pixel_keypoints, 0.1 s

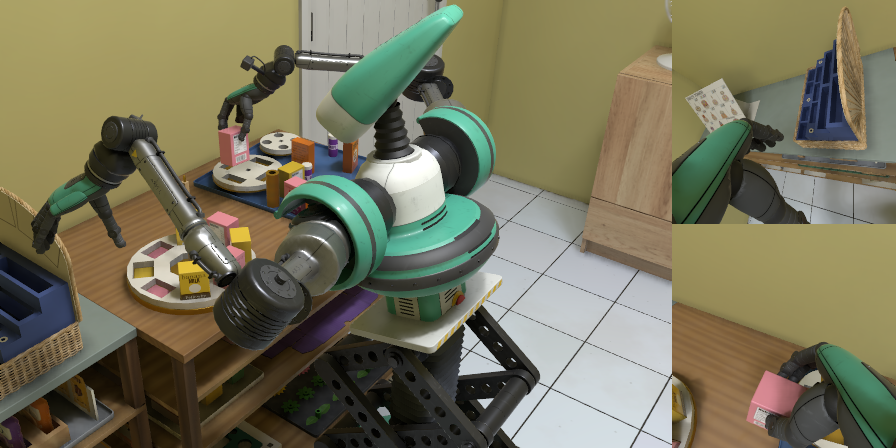R -251 -222 1861, -20 97 14, -79 -24 57, 38, tips 15 20 124, 24 73 125, 7 73 125, -10 42 56, -22 42 51. L -410 27 1230, -1 86 51, 100 2 -1, 96, tips 15 12 123, 21 -106 124, 4 -106 125, -13 -107 122, -28 -104 102. Base. Camera 1753, 2 -86 -52

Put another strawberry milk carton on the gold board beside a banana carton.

R389300478388377480375373475t501516497i499492499m500492498r500500500l500500501 L236425500 B500500500
